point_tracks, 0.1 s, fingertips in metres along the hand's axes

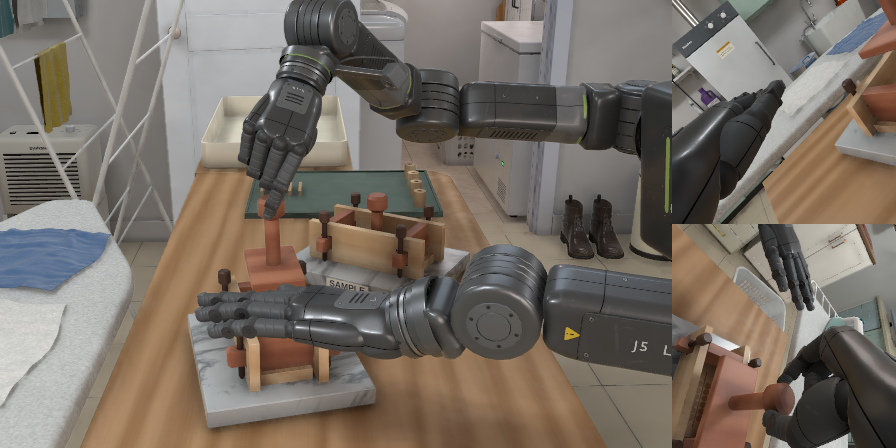R -71 -24 927, -31 90 32, -9 31 -95, 14, tips 15 26 124, 15 65 125, 6 45 63, -10 43 56, -22 41 51. L -38 143 749, -45 76 48, 81 57 -14, 29, tips 55 -104 74, 26 -141 101, 4 -155 100, -17 -145 97, -40 -123 85. Base. Camera 506, 0 -94 -35
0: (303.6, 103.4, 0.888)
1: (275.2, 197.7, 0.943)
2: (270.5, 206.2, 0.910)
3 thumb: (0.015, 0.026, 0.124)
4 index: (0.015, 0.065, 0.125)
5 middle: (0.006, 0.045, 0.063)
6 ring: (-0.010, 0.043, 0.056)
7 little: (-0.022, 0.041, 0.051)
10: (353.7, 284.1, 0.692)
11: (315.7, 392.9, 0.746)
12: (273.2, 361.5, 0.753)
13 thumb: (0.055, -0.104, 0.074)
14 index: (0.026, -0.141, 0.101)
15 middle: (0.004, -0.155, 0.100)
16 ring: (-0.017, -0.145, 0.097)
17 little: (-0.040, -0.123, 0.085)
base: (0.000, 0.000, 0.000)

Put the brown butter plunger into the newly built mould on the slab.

0: (301.1, 122.6, 0.881)
1: (271.5, 219.0, 0.928)
2: (269.3, 224.4, 0.908)
3 thumb: (0.016, 0.043, 0.119)
4 index: (0.018, 0.049, 0.120)
7 little: (-0.021, 0.040, 0.052)
10: (353.7, 284.2, 0.693)
11: (316.0, 393.0, 0.746)
12: (273.2, 361.4, 0.753)
14 index: (0.026, -0.143, 0.097)
15 middle: (0.004, -0.156, 0.100)
17 little: (-0.040, -0.122, 0.086)
